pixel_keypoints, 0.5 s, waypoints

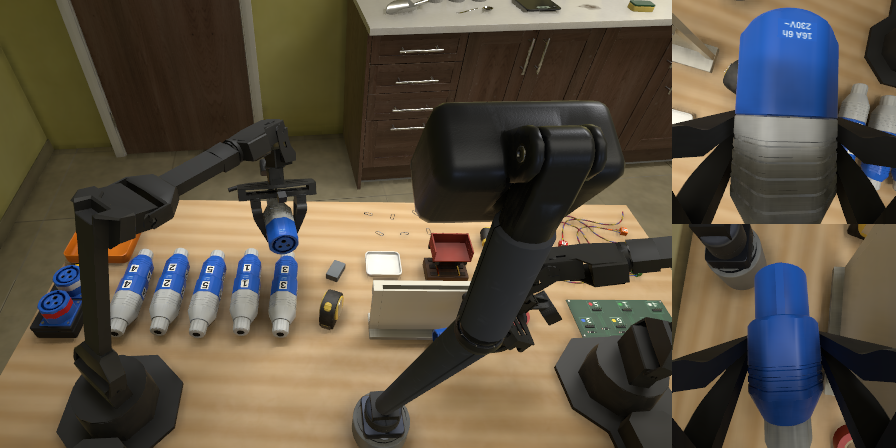R 234 206 814, -49 69 53, -16 -67 73, 52. L -111 19 904, 4 95 30, -97 11 -21, 52. Camera 836, 2 -72 -70

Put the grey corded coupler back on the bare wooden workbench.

R662644566625720567614678555 L433405568410479584436492551
